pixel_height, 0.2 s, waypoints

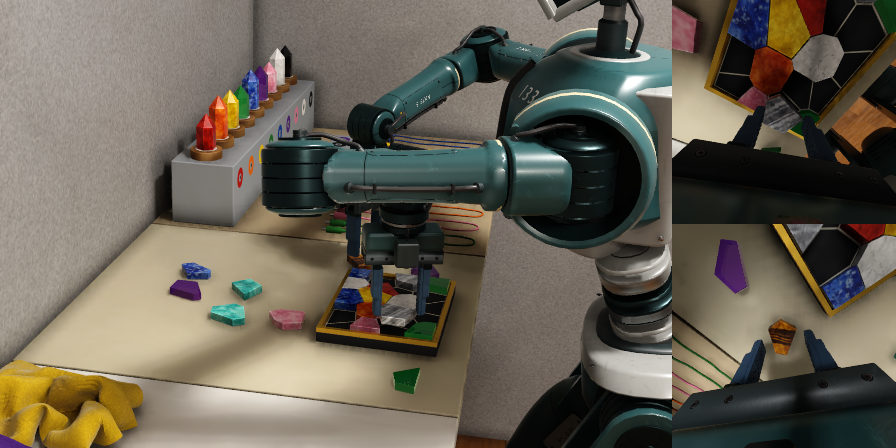R 70 670 1685, 0 100 0, -61 0 -79, 55. L 111 654 1408, 0 100 -1, 99 0 11, 53. Base. Camera 715, 1 35 94, 100 -3 0

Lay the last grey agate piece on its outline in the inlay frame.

R364251029500500500500 L397310051500501500494
